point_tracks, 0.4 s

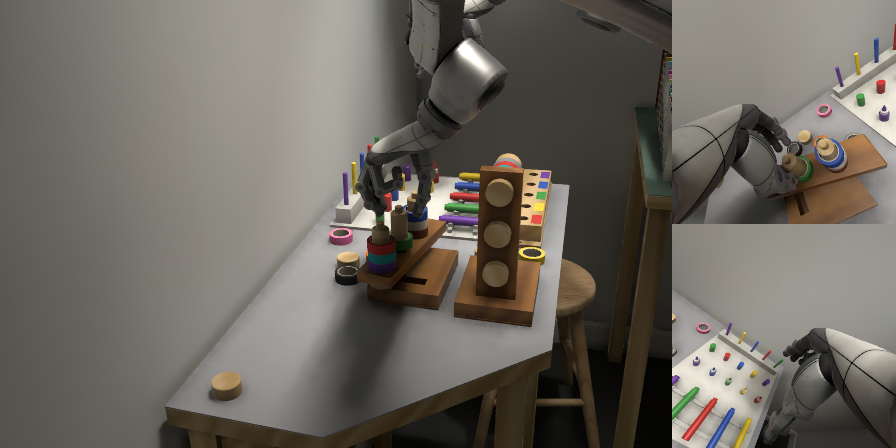R 224 -291 1343, 6 91 42, -95 -9 31, 104, tips 9 -10 133, 25 112 135, 7 113 135, -11 113 131. L 96 -28 1080, 5 90 43, 95 9 -31, 42, tips 14 -21 134, 26 -79 135, 7 -78 136, -11 -46 60. Base. Camera 558, -5 -91 -42
0: (453.4, 4.9, 1.293)
1: (485.4, 70.8, 1.324)
2: (420.5, 69.6, 1.362)
3: (0.009, -0.010, 0.133)
4: (0.025, 0.112, 0.135)
5: (0.007, 0.113, 0.135)
6: (-0.011, 0.113, 0.131)
10: (396.2, 129.7, 1.029)
11: (417.2, 206.5, 1.071)
12: (377.9, 203.1, 1.090)
13: (0.014, -0.021, 0.134)
14: (0.026, -0.079, 0.135)
15: (0.007, -0.078, 0.136)
16: (-0.011, -0.046, 0.060)
base: (0.000, 0.000, 0.000)

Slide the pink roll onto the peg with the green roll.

0: (453.1, 5.1, 1.293)
1: (485.1, 70.9, 1.324)
2: (420.3, 69.7, 1.363)
10: (370.0, 119.6, 1.075)
11: (395.0, 193.0, 1.118)
12: (350.1, 191.4, 1.134)
13: (0.012, -0.016, 0.134)
14: (0.026, -0.085, 0.135)
15: (0.006, -0.085, 0.136)
16: (-0.011, -0.044, 0.070)
